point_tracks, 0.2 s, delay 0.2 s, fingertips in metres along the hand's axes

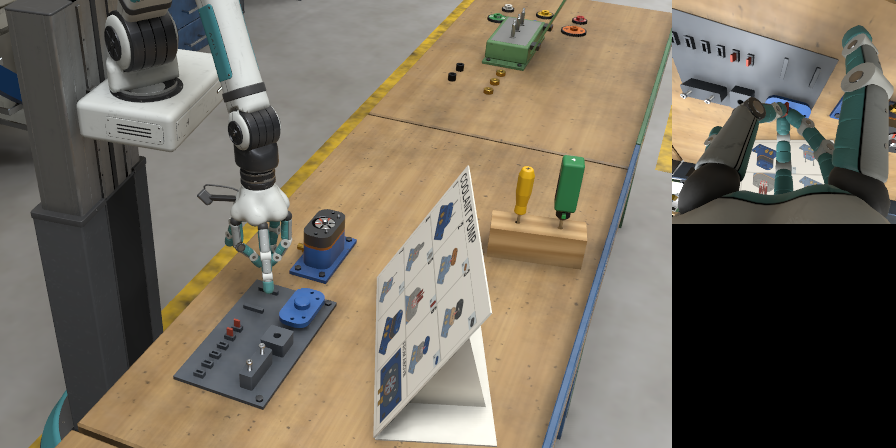R -129 62 1544, 2 88 47, 89 -23 39, 3, tips 0 -8 145, 92 -30 144, 7 8 146, -6 8 146, -91 -30 144. Base. Camera 1020, 3 -84 -55
0: (258.6, 197.6, 1.488)
1: (256.9, 259.5, 1.540)
2: (268.8, 256.4, 1.549)
3 thumb: (0.000, -0.008, 0.145)
4 index: (0.092, -0.030, 0.144)
5 middle: (0.007, 0.008, 0.146)
6 ring: (-0.006, 0.008, 0.146)
7 little: (-0.091, -0.030, 0.144)
base: (0.000, 0.000, 0.000)

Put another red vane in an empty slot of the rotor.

0: (282.2, 178.4, 1.531)
1: (277.8, 238.5, 1.585)
2: (288.6, 237.7, 1.588)
3 thumb: (0.000, -0.003, 0.142)
4 index: (0.090, -0.029, 0.145)
5 middle: (0.003, 0.003, 0.143)
6 ring: (-0.003, 0.003, 0.143)
7 little: (-0.090, -0.029, 0.145)
